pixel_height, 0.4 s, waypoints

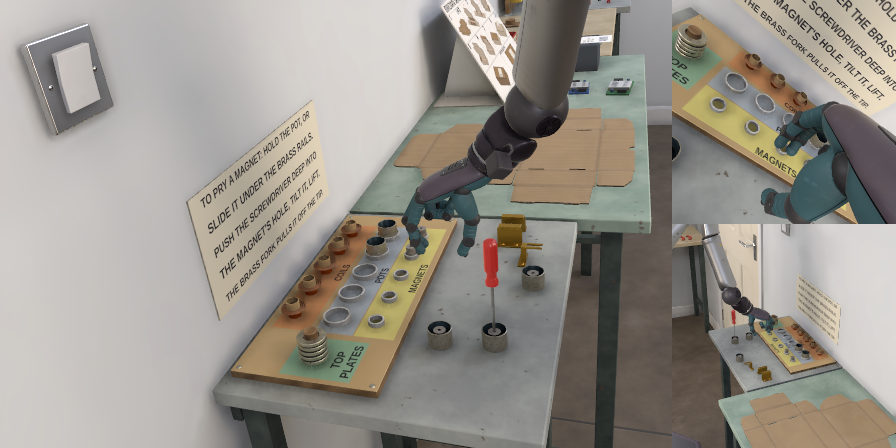R 82 475 842, -8 100 3, -93 -9 36, 43, tips 15 18 124, 24 76 125, 7 76 125, -10 40 66, -22 39 60. Base. Camera 554, -7 44 89, 99 15 0

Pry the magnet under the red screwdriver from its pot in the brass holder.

R499262090502500505499t500500500i500500499m500500500r500500500l500500500 B500500500
